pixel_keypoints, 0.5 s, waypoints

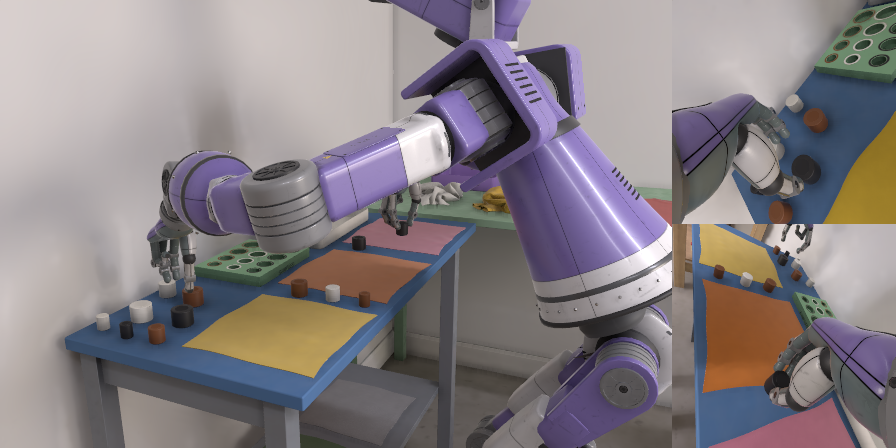R 152 -5 1457, 2 96 28, -91 13 -38, 20, tips 15 28 124, 24 63 126, 6 64 125, -10 43 56. L -278 99 1127, 2 96 27, 62 20 -76, 55, tips 15 -12 124, 24 -82 125, 6 -82 125, -10 -40 66. Base. Camera 484, -2 -96 -27

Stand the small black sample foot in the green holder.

R526422482531499480521501485t502513496i498491497m500495498r500500500 L338484500355591498334573502t500500500i500499500m500500500r500500500 B500500500
